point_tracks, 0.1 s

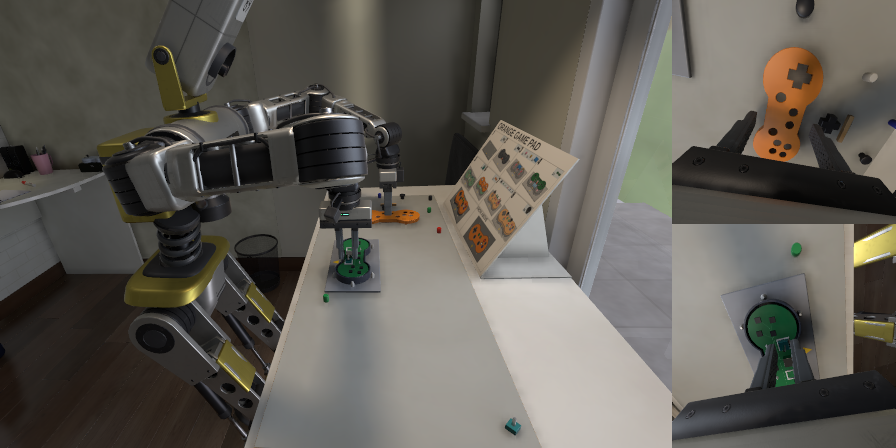R 28 66 815, 6 90 43, -99 2 11, 20. L 154 -55 1061, 7 90 43, 12 -44 89, 74. Base. Camera 470, -7 -90 -43
0: (344.4, 203.2, 0.764)
1: (355.8, 251.7, 0.813)
2: (338.4, 251.8, 0.818)
10: (386.7, 165.3, 1.009)
11: (386.7, 198.6, 1.102)
12: (387.1, 210.9, 1.019)
base: (0.000, 0.000, 0.000)

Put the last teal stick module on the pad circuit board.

0: (346.4, 196.5, 0.747)
1: (358.0, 246.5, 0.796)
2: (340.2, 246.8, 0.800)
10: (386.7, 165.6, 1.009)
11: (386.7, 198.8, 1.103)
12: (387.0, 211.1, 1.019)
